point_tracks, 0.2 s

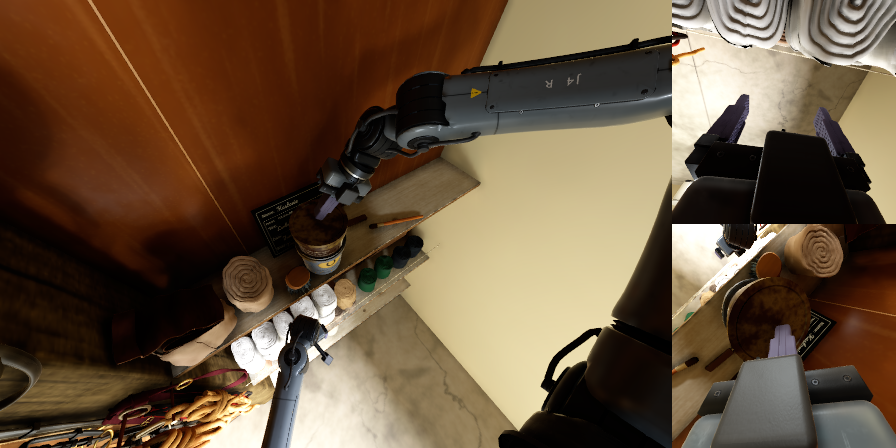R -35 -27 502, -52 59 62, -84 -21 -50, 0. L -86 422 792, 0 61 80, 83 -45 34, 94. Camera 1868, 0 -61 -80
0: (349.5, 171.8, 0.428)
1: (323.3, 211.9, 0.507)
2: (315.5, 209.8, 0.497)
10: (307.3, 335.4, 0.696)
11: (324.2, 332.5, 0.811)
12: (296.3, 352.7, 0.772)

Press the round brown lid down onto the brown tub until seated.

0: (340.7, 171.9, 0.421)
1: (320.4, 212.8, 0.506)
2: (312.2, 211.2, 0.498)
10: (307.3, 335.4, 0.696)
11: (324.2, 332.5, 0.811)
12: (296.3, 352.8, 0.772)
